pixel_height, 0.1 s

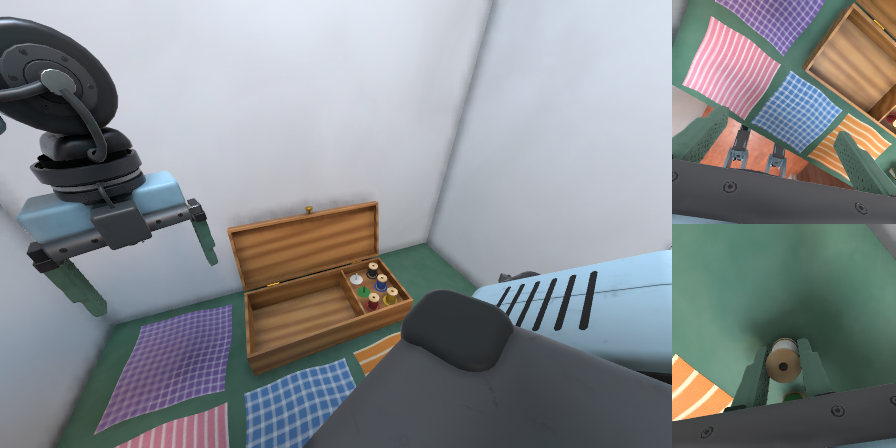R 406 578 356, 5 98 20, 98 -1 -20, 29. L -223 211 202, 0 100 0, 74 0 67, 110. Base. Head -42 33. Camera 616, 0 55 84, 100 0 0

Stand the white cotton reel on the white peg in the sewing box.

R485320073500497500496 L159276406
